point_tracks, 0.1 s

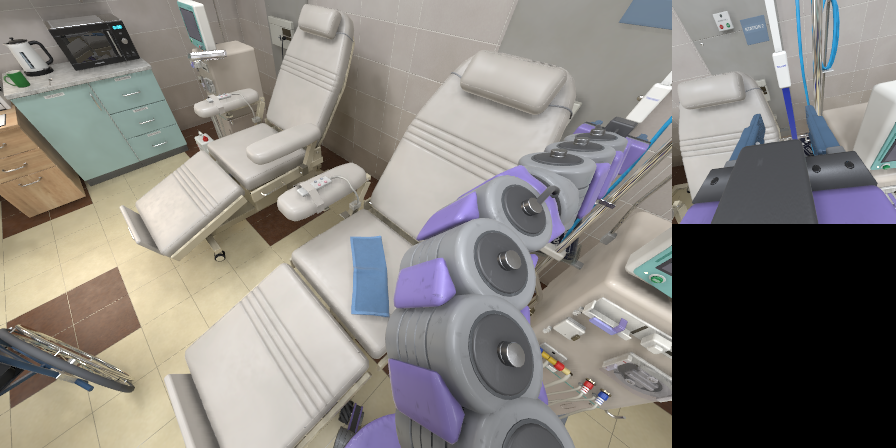R 546 -174 504, 77 -39 51, 63 57 -52, 60. Base. Head 22 48. Camera 1625, 0 -67 -74
0: (598.7, 149.2, 0.443)
1: (590.4, 126.7, 0.525)
2: (639.2, 142.8, 0.484)
base: (0.000, 0.000, 0.000)
head: (0.386, 0.837)

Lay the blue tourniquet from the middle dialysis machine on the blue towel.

0: (611.2, 144.2, 0.442)
1: (603.9, 116.7, 0.517)
2: (654.9, 132.0, 0.476)
